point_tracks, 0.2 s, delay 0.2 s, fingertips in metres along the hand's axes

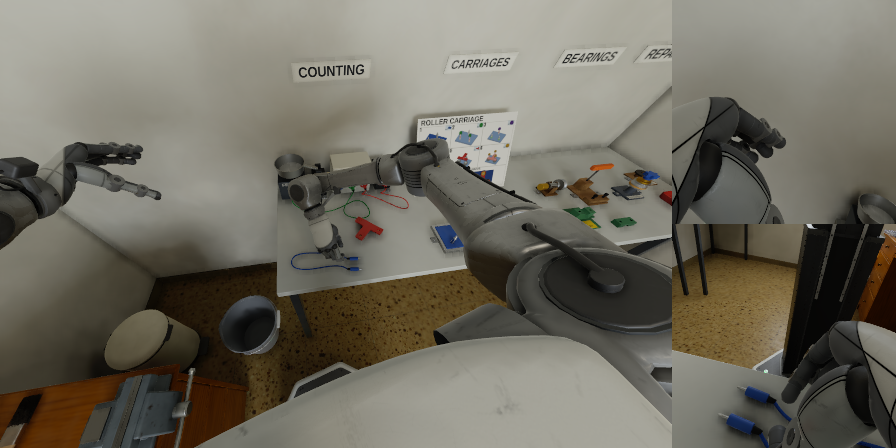R 20 88 730, 44 54 72, 7 78 -62, 11, tips 16 31 122, 18 70 123, 7 47 80, -11 43 71. L -393 -108 457, 51 -6 86, 59 75 -29, 104, tips 9 10 133, 25 -112 135, 7 -113 135, -11 -113 131. Base. Camera 676, 0 -63 -78
0: (323.4, 231.2, 0.644)
1: (340.6, 246.0, 0.740)
2: (341.4, 254.2, 0.720)
3 thumb: (0.016, 0.031, 0.122)
4 index: (0.018, 0.070, 0.123)
5 middle: (0.007, 0.047, 0.080)
6 ring: (-0.011, 0.043, 0.071)
10: (48.1, 159.7, 0.354)
11: (153.4, 191.6, 0.439)
12: (132.6, 150.4, 0.475)
13 thumb: (0.009, 0.010, 0.133)
14 index: (0.025, -0.112, 0.135)
15 middle: (0.007, -0.113, 0.135)
16 ring: (-0.011, -0.113, 0.131)
base: (0.000, 0.000, 0.000)

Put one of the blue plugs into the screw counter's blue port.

0: (322.9, 232.1, 0.643)
1: (340.4, 247.1, 0.738)
2: (340.9, 255.4, 0.718)
3 thumb: (0.017, 0.031, 0.122)
10: (48.0, 159.7, 0.354)
11: (153.4, 191.7, 0.439)
12: (132.6, 150.4, 0.475)
